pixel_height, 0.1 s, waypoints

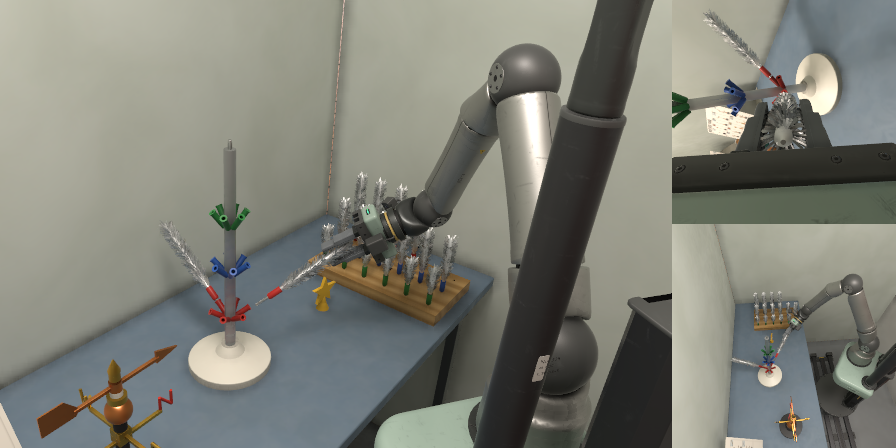R 38 582 1028, -85 52 -3, 51 84 18, 31. Base. Camera 787, 4 45 89, 100 -8 0

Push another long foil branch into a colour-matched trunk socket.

R326253203501500500495 B500500500
